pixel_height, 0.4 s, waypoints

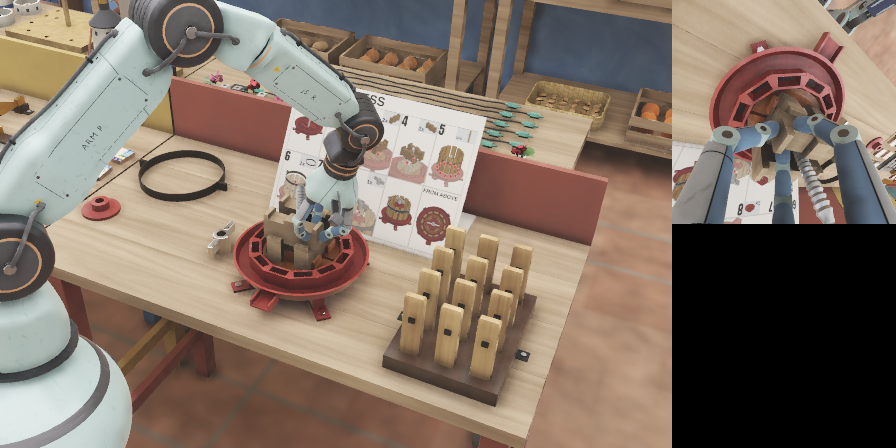R -22 804 1114, -26 96 13, -86 -29 42, 23, tips 0 -15 144, 19 10 146, -20 10 146. Base. Camera 946, 1 58 82, 100 -2 0

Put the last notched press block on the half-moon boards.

R315231139500500500485t500514492i461488473m539488472 B500500500
